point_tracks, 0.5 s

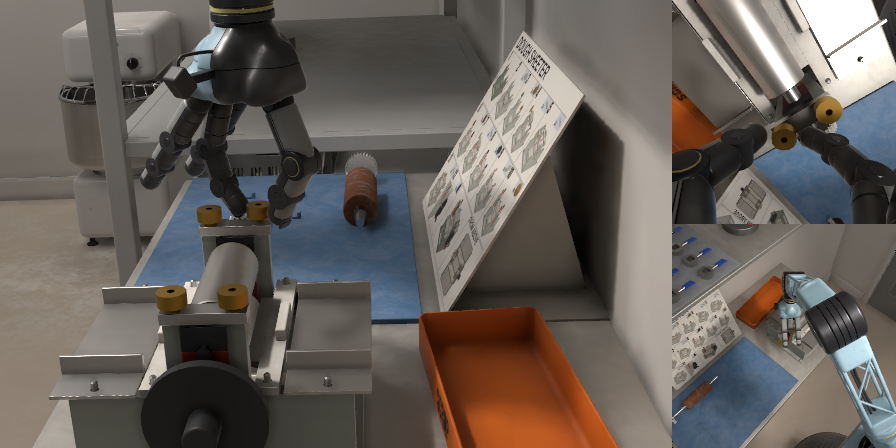R -78 -24 964, 5 93 36, -78 -19 59, 32, tips 0 -29 175, 30 123 159, 0 26 178, -30 120 161. Camera 503, -4 -94 -35
0: (246.9, 79.5, 0.922)
1: (275.8, 203.0, 0.949)
2: (237.5, 194.0, 0.980)
3: (0.000, -0.029, 0.175)
4: (0.030, 0.123, 0.159)
5: (0.000, 0.026, 0.178)
6: (-0.030, 0.120, 0.161)

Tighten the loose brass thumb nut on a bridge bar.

0: (246.4, 68.1, 0.918)
1: (281.1, 188.8, 0.955)
2: (231.0, 187.0, 0.967)
4: (0.030, 0.125, 0.157)
6: (-0.030, 0.125, 0.156)
